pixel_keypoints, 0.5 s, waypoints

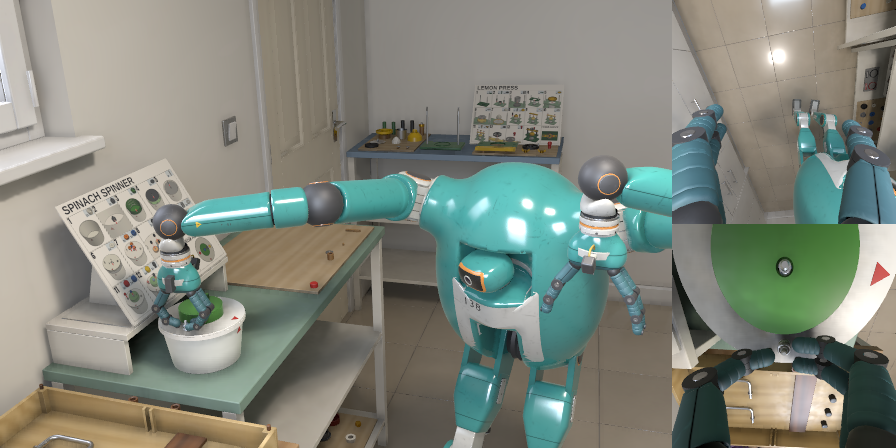R -317 217 1441, 4 94 33, 97 4 -23, 17, tips 0 -18 130, 12 16 131, -12 16 131. L 426 150 1145, 5 94 33, -84 -14 52, 126, tips 0 75 145, 12 -74 147, -12 -74 147. Base. Camera 775, -5 -94 -33

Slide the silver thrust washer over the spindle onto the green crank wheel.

R362522541358599541378601539t500494499i500507500m500506500 L758532500 B500500500
